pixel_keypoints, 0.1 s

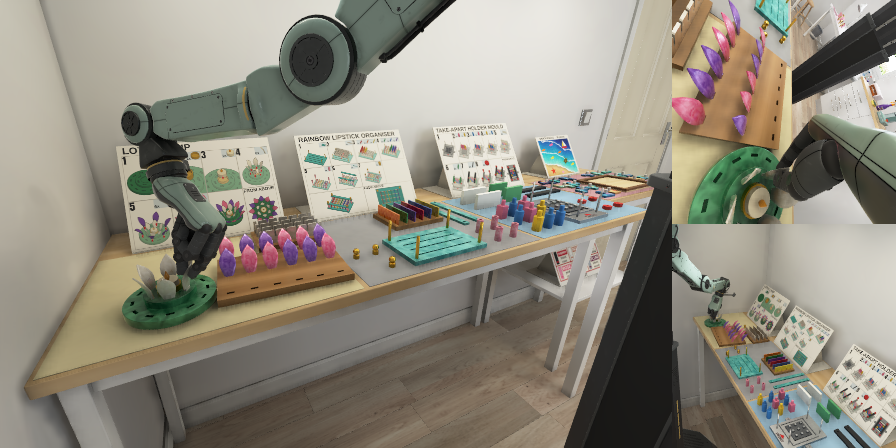R -275 82 582, -29 95 11, 95 30 -12, 0, tips 19 47 148, 22 65 150, 8 54 76, -14 51 67. Base. Camera 357, -2 -93 -36

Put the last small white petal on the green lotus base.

R368477503t501508497i501491497m500499500r500500500 B500500500
